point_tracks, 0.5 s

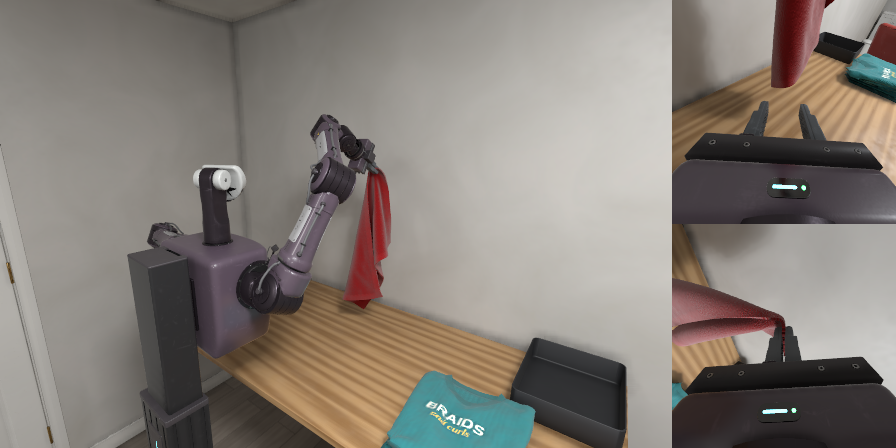R 141 -196 1255, 56 35 75, 35 -92 17, 3. L -138 224 1414, 94 33 6, -2 24 -97, 44. Base. Camera 779, 0 -97 -24
0: (356.7, 151.9, 1.166)
1: (372.9, 171.5, 1.253)
2: (375.0, 165.8, 1.257)
10: (272.9, 268.6, 1.407)
11: (300.1, 281.3, 1.383)
12: (302.0, 275.2, 1.445)
base: (0.000, 0.000, 0.000)

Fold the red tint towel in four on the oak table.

0: (357.0, 152.0, 1.166)
1: (373.3, 171.3, 1.254)
2: (375.1, 166.2, 1.257)
10: (272.8, 268.7, 1.408)
11: (299.9, 281.5, 1.384)
12: (301.8, 275.4, 1.445)
